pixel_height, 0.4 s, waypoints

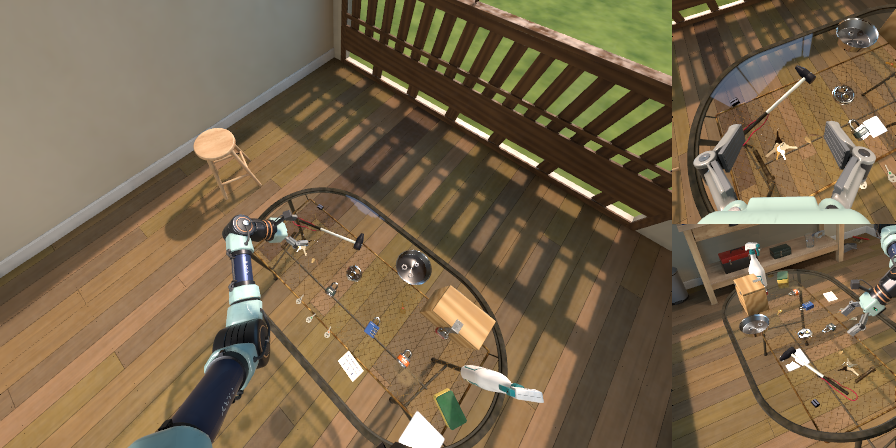R -130 764 309, 65 71 29, 41 0 -91, 96. Base. Camera 978, 0 92 40, 100 0 0

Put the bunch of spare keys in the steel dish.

R303238115500500500500 B500500500
